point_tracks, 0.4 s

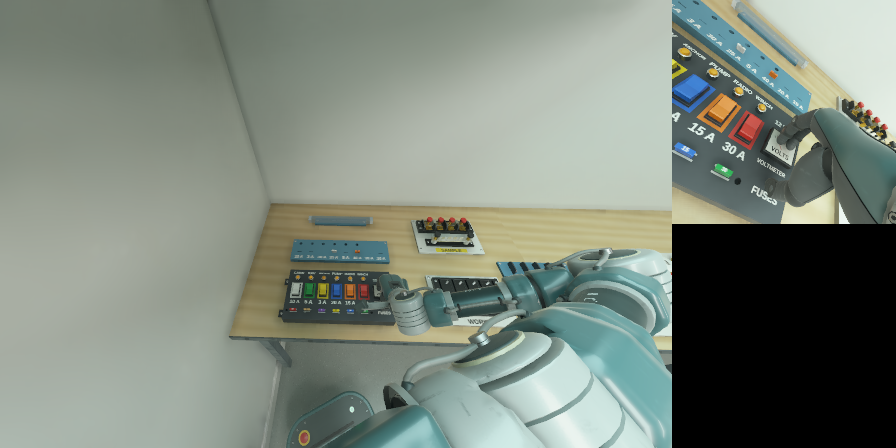R 145 227 693, 0 62 78, 3 -78 62, 46, tips 15 17 125, 24 77 125, 6 78 125, -10 40 66, -21 39 59. Base. Camera 731, 0 -66 -75
0: (389.2, 279.7, 0.599)
1: (383.0, 307.1, 0.672)
2: (380.8, 286.2, 0.713)
3: (0.015, 0.017, 0.125)
4: (0.024, 0.077, 0.125)
5: (0.006, 0.078, 0.125)
6: (-0.010, 0.040, 0.066)
7: (-0.021, 0.039, 0.059)
base: (0.000, 0.000, 0.000)

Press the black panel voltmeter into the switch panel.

0: (384.1, 265.9, 0.611)
1: (378.8, 293.7, 0.684)
2: (377.1, 277.8, 0.718)
3: (0.015, 0.025, 0.124)
4: (0.024, 0.071, 0.125)
5: (0.006, 0.072, 0.125)
6: (-0.010, 0.040, 0.065)
7: (-0.022, 0.039, 0.059)
base: (0.000, 0.000, 0.001)
